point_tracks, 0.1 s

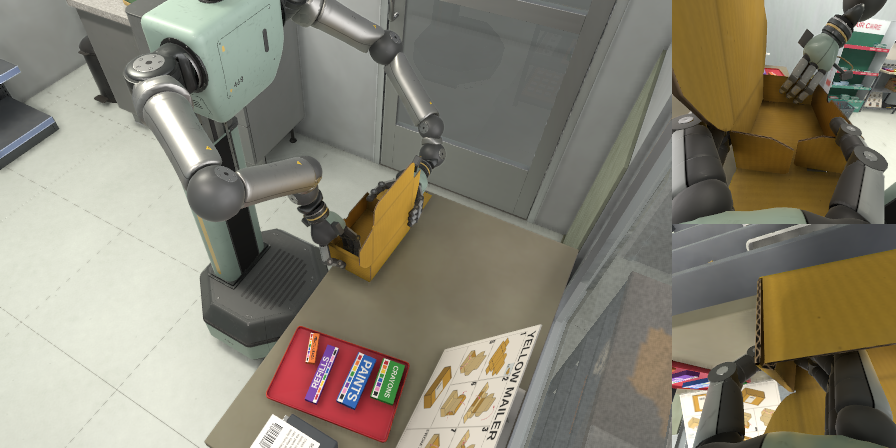R 25 92 1303, 45 75 49, 62 -65 43, 17, tips 0 -16 143, 23 20 146, 0 19 146, -23 18 146. L 152 -47 1366, -57 68 -47, -82 -44 37, 110, tips 0 65 145, 23 -63 146, 0 -63 146, -23 -63 146. Base. Camera 1934, -3 -64 -77
0: (323.4, 223.9, 1.244)
1: (340.3, 263.1, 1.295)
2: (348.9, 253.5, 1.311)
3: (0.000, -0.016, 0.143)
4: (0.023, 0.020, 0.146)
5: (0.000, 0.019, 0.146)
6: (-0.023, 0.018, 0.146)
10: (412.4, 178.0, 1.422)
11: (370.5, 196.0, 1.390)
12: (411.6, 216.2, 1.343)
13: (0.000, 0.065, 0.145)
14: (0.023, -0.063, 0.146)
15: (0.000, -0.063, 0.146)
16: (-0.023, -0.063, 0.146)
base: (0.000, 0.000, 0.000)

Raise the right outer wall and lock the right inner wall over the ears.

0: (321.9, 225.0, 1.242)
1: (342.0, 261.0, 1.299)
2: (346.6, 255.4, 1.307)
3: (0.000, -0.006, 0.140)
4: (0.023, 0.017, 0.145)
5: (0.000, 0.015, 0.145)
6: (-0.023, 0.011, 0.144)
10: (412.0, 179.0, 1.429)
11: (370.9, 197.8, 1.397)
12: (411.0, 216.5, 1.348)
13: (0.000, 0.062, 0.145)
14: (0.023, -0.063, 0.147)
15: (0.000, -0.063, 0.147)
16: (-0.023, -0.057, 0.148)
